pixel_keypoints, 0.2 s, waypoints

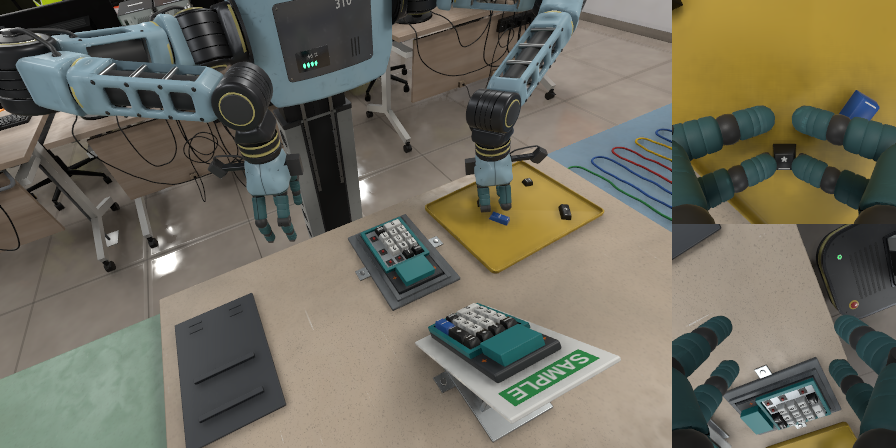R -91 -14 600, 13 68 72, 4 -73 69, 70, tips 19 -43 131, 19 43 131, -19 43 131, -19 -43 131. L 334 -44 731, 30 68 67, -17 73 -66, 9, tips 19 12 109, 19 -13 109, -19 -13 109, -19 13 109. Base. Camera 543, -13 -69 -72

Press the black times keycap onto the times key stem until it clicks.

R429404500t500499499i500501500m500500500r500500500 L654401500655473504653463496t500495500i500505500m500503500r500497500 B500500500
